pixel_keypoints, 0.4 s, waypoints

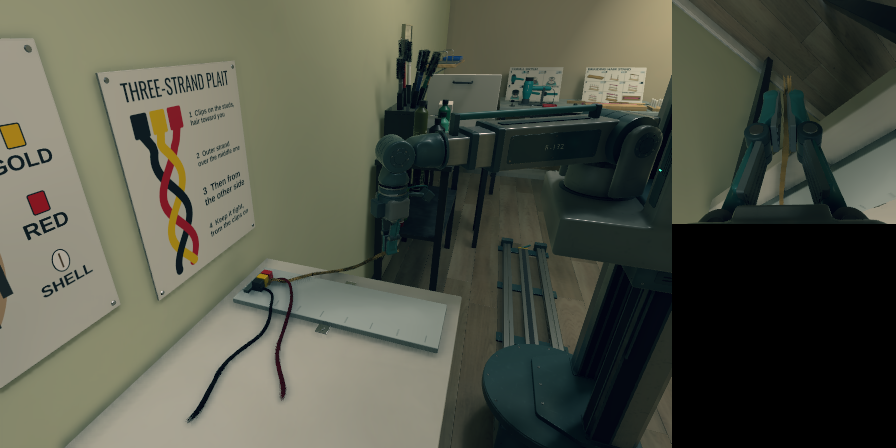R 128 55 910, 2 90 44, 40 40 -83, 5. Base. Camera 1271, -2 -90 -43

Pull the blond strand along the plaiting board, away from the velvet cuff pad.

R576505387571577392572584395 B500500500
